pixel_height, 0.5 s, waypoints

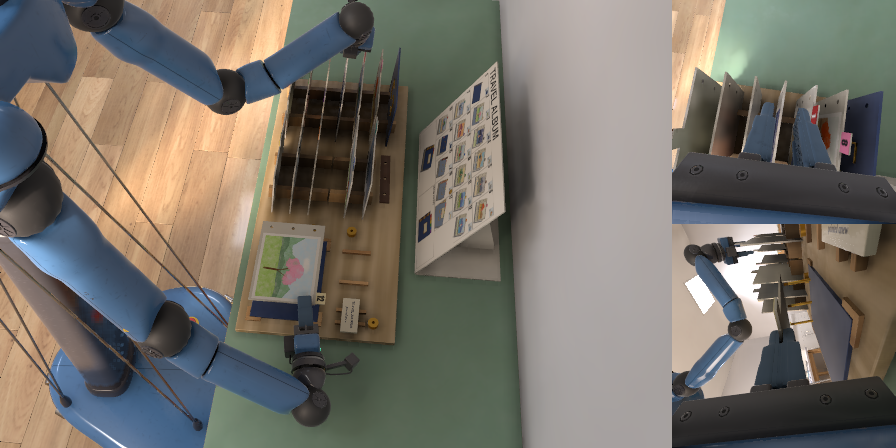R -61 1323 711, -8 1 100, 0 100 -1, 2. L 37 1198 1345, -4 83 55, 99 11 -9, 24. Base. Camera 1399, 0 82 57, 100 0 0

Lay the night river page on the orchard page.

R304306070501500500498 L346063150 B500500500
